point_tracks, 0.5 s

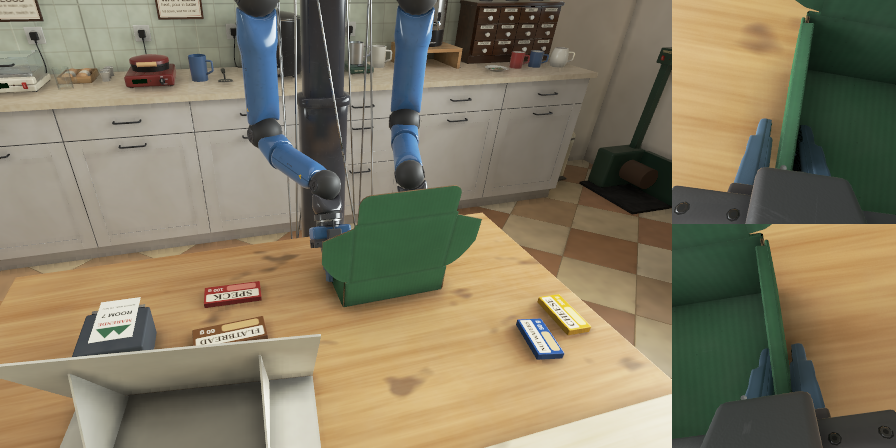R -3 127 1046, 10 99 -3, -96 9 -28, 16. L 234 91 1106, 20 98 -2, -96 19 -21, 25. Base. Camera 683, 2 -85 -52
0: (328.7, 226.0, 1.049)
1: (340.6, 274.1, 1.051)
2: (326.6, 275.9, 1.041)
10: (416.5, 212.8, 1.107)
11: (417.9, 260.2, 1.101)
12: (433.7, 256.7, 1.110)
base: (0.000, 0.000, 0.000)

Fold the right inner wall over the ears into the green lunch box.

0: (328.2, 234.3, 1.062)
1: (342.5, 281.6, 1.063)
2: (322.8, 284.0, 1.049)
10: (416.5, 215.6, 1.110)
11: (418.4, 263.0, 1.103)
12: (434.2, 259.3, 1.112)
